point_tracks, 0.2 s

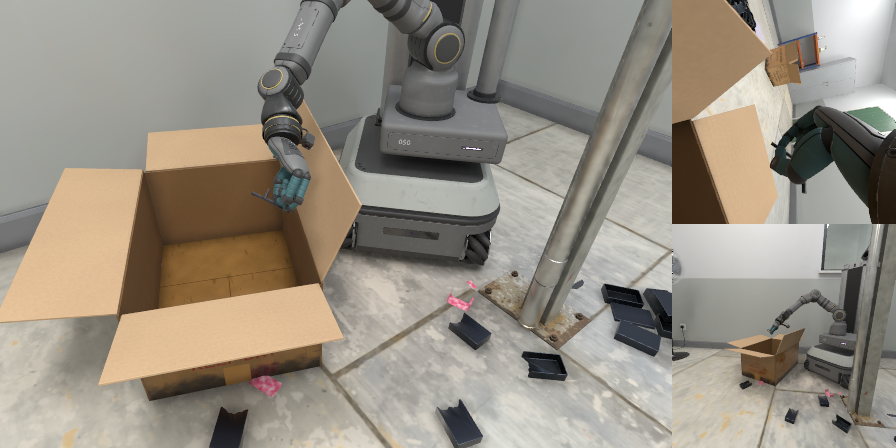R -86 -20 698, -31 94 11, 54 27 -79, 0, tips 15 31 90, 16 43 92, 5 38 54. Camera 784, 3 -81 -59
0: (304.2, 137.6, 0.685)
1: (278.3, 209.0, 0.706)
2: (283.9, 212.1, 0.690)
3: (0.015, 0.031, 0.090)
4: (0.016, 0.043, 0.092)
5: (0.005, 0.038, 0.054)

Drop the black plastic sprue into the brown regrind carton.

0: (286.6, 151.4, 0.742)
1: (262.0, 215.2, 0.771)
2: (267.7, 219.3, 0.757)
3: (0.015, 0.035, 0.088)
4: (0.017, 0.039, 0.089)
